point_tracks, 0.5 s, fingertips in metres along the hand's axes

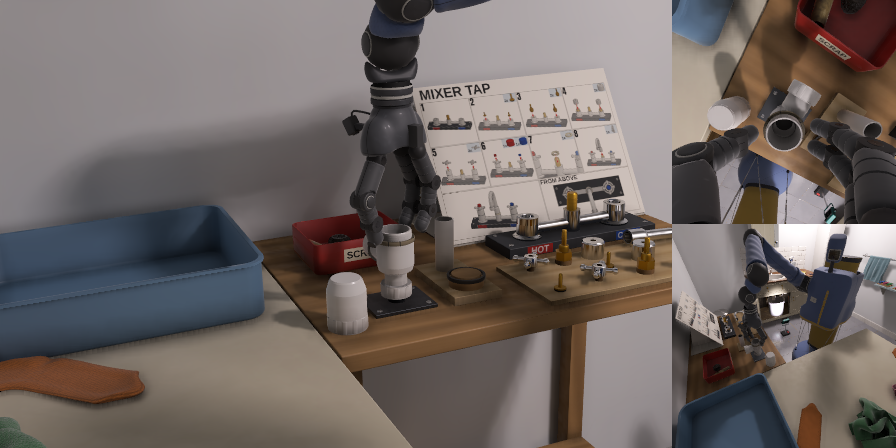R 86 0 1244, 4 95 31, 68 -25 69, 66, tips 0 -45 177, 15 44 178, -15 43 178. Base. Camera 513, -5 -95 -31
0: (391.9, 143.2, 1.207)
1: (374.9, 230.8, 1.215)
2: (411.9, 215.9, 1.274)
3 thumb: (0.000, -0.045, 0.177)
4 index: (0.015, 0.044, 0.178)
5 middle: (-0.015, 0.043, 0.178)
base: (0.000, 0.000, 0.000)

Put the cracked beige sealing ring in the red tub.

0: (392.8, 153.1, 1.211)
1: (379.1, 238.9, 1.224)
2: (409.3, 226.4, 1.272)
3 thumb: (0.000, -0.039, 0.177)
4 index: (0.015, 0.039, 0.178)
5 middle: (-0.015, 0.039, 0.178)
